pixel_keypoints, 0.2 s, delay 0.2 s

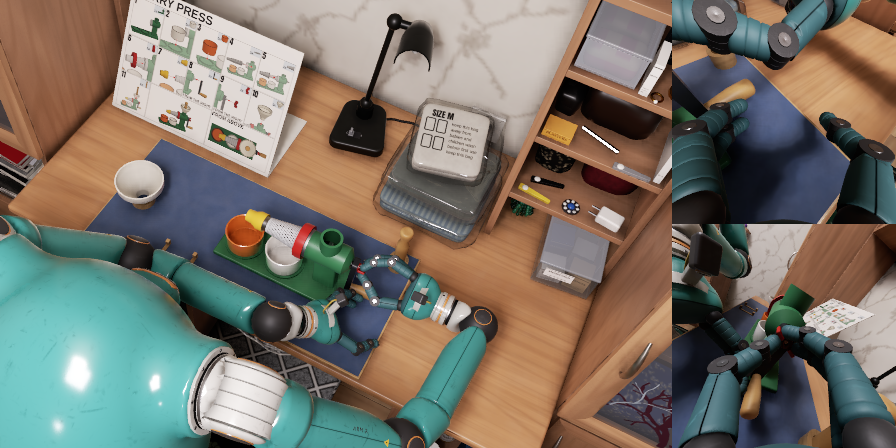R 59 92 1503, -89 -42 18, 42 -91 -4, 5, tips 0 -12 144, 12 5 145, -12 15 146. L 53 194 1543, 71 9 70, 37 80 -47, 79, tips 0 49 145, 12 -47 147, -12 -48 147. Base. Camera 1442, 8 -54 -84

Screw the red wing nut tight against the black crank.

R586609499528573495532565505t500513494i500490496m500488495 L482644500536679499516611501t500501500i500499500m500500500 B500500500
